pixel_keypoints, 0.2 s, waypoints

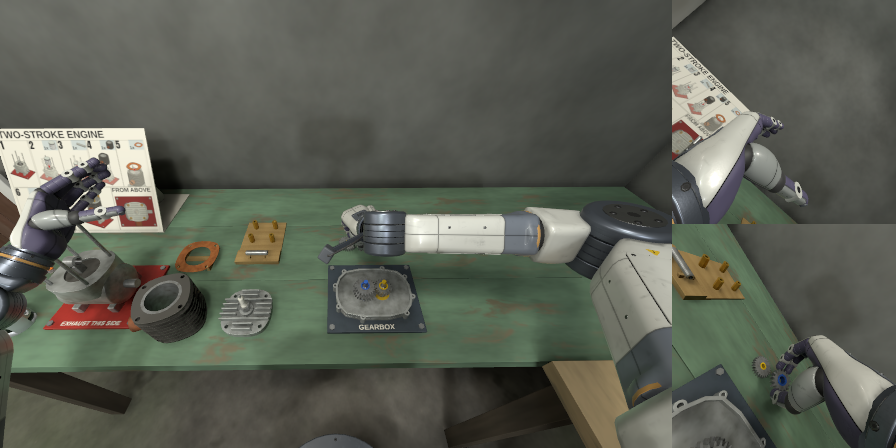R 52 38 623, 13 50 85, -38 -77 51, 29, tips 15 23 124, 24 66 125, 6 68 125, -10 42 56, -22 42 51. L -403 -64 429, 78 -51 36, 62 73 -30, 96, tips 15 12 123, 21 -106 124, 4 -106 125, -13 -107 122, -28 -104 102. Base. Camera 554, 0 -71 -70

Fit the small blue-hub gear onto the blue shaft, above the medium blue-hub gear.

R524493444526550440520533435t501515497i499494499m500493498r500500500l501499501 L184496500 B500500500
